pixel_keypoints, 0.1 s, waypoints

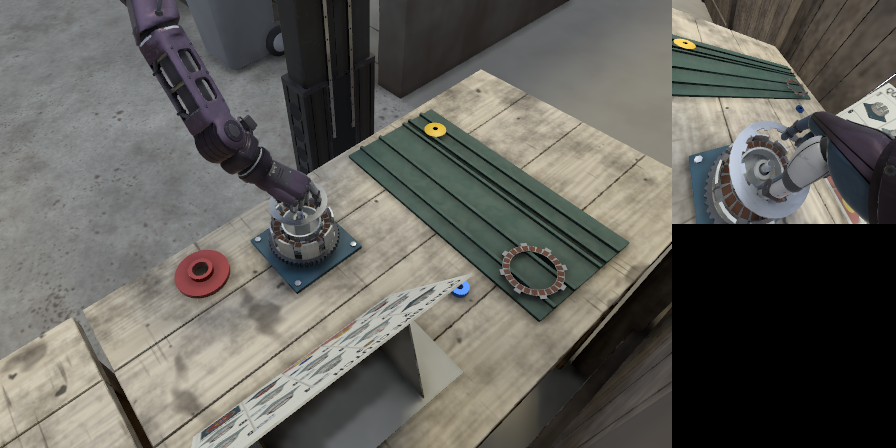R -72 -41 872, 8 50 86, 97 17 -19, 42, tips 14 1 106, 18 77 106, 5 34 54, -8 32 50, -18 32 46. Base. Camera 792, -5 -62 -78

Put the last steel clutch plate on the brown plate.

R450408500440461502482471499t499485496i500515496m500500500r500500500l501501500 B500500500
